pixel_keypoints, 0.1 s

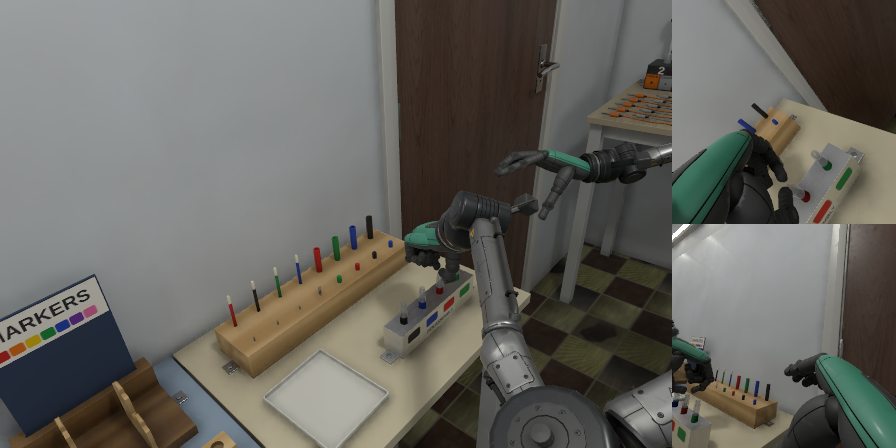R 371 -62 958, -73 69 1, -69 -73 -2, 96, tips 15 -12 123, 21 106 124, 4 106 125, -13 107 122, -28 104 102. L 176 87 846, 5 81 58, 39 52 -76, 1, tips 17 -34 106, 19 -55 108, 7 -43 71, -10 -40 64, -22 -40 57. Base. Camera 610, -10 -86 -51

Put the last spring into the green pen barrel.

R729389500t500500500i500500500r500500500 L604481494603573492595559497t500504500i499493500m500500501r500500501l500500501 B500500500
